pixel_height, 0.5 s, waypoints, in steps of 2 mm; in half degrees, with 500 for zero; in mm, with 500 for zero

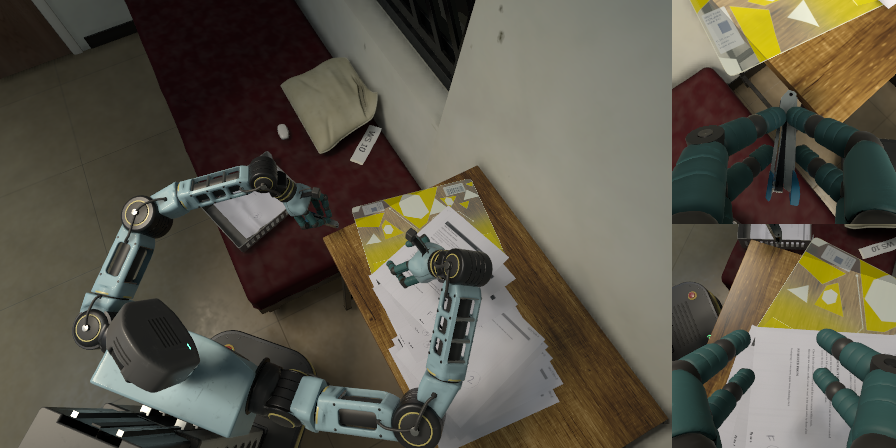R 124 933 327, -39 84 37, 69 0 72, 50, tips 18 -33 131, 19 33 131, -19 33 131, -19 -33 131. L -77 1039 489, 60 79 -16, -25 0 -97, 0, tips 19 9 128, 19 -6 127, -19 -15 130, -19 15 130. Camera 1814, -4 91 41, 100 4 0

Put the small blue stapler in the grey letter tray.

R405259441500500500499t500500500i500500500m500500499r500500500 L284192332500450502500t500499500i500500500m500510497r500491497
